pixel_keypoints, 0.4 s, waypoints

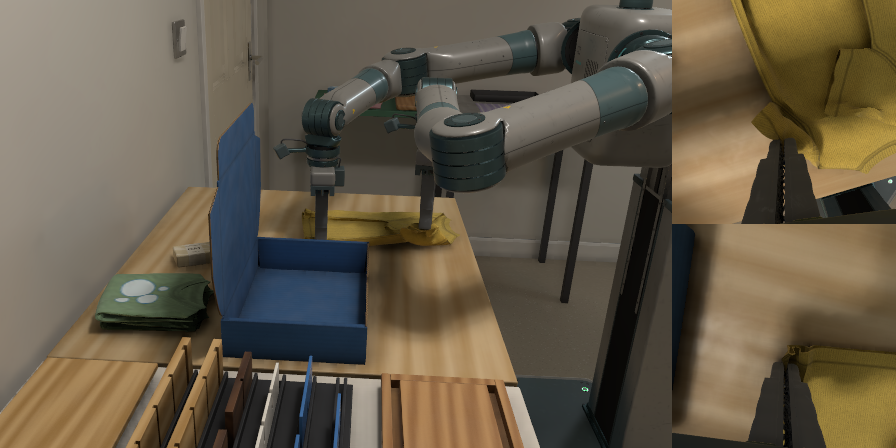R -32 33 1364, -3 93 36, -4 -36 93, 3. L 185 -4 1339, -2 93 37, 23 -36 91, 3. Base. Camera 557, 3 -93 -37

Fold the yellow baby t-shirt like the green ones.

R485425517484511503484506508 L591398508587479505587483510 B500500500
